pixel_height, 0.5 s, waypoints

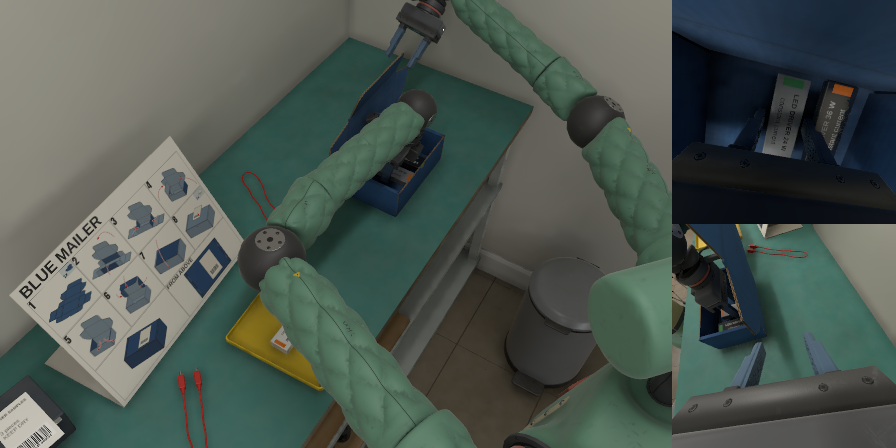R 168 958 1342, -50 68 -54, -78 -9 62, 54. L 144 1108 1103, -18 98 11, 54 0 84, 51. Base. Camera 1127, 1 77 64, 100 -1 0

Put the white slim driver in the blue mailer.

R399057168 L396155073500501500500 B500500500
